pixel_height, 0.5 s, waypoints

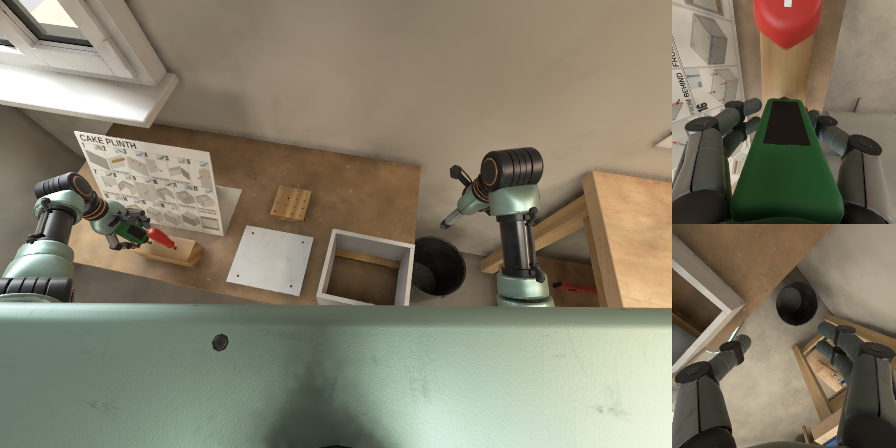R 306 621 318, 4 99 15, 78 -12 61, 74, tips 0 -46 145, 12 45 146, -12 45 147. L -583 754 319, 2 100 -1, -20 0 -98, 48, tips 0 34 146, 12 -32 147, -12 -32 147. Base. Camera 893, 0 91 42, 100 0 0

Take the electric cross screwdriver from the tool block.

R457213272500500500501t500500500i500500500m500500500 L137234135500500500501t500500500i500500500m500500500 B500500500
